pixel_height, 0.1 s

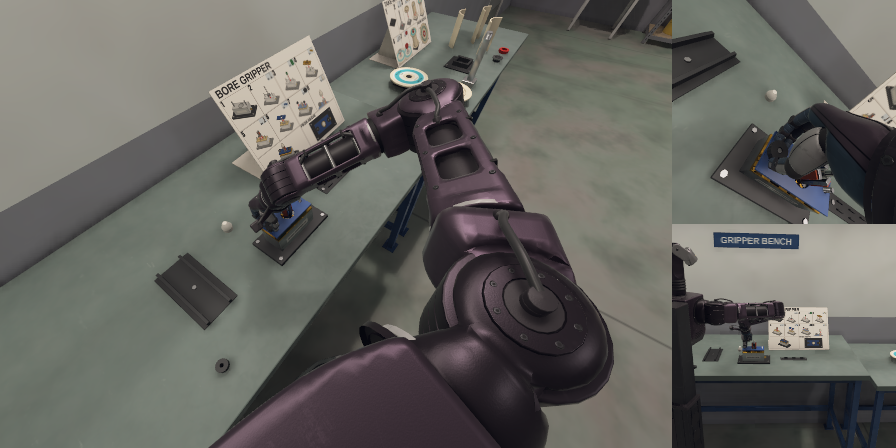R -163 520 349, 8 99 -6, -79 10 61, 19, tips 12 21 105, 20 53 105, 5 52 105, -8 34 51, -18 33 46. Base. Camera 618, 0 83 56, 100 0 0

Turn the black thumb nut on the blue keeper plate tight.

R269223099500521500485t505532487i498485494m500484492r500500498l500501498 B500500500
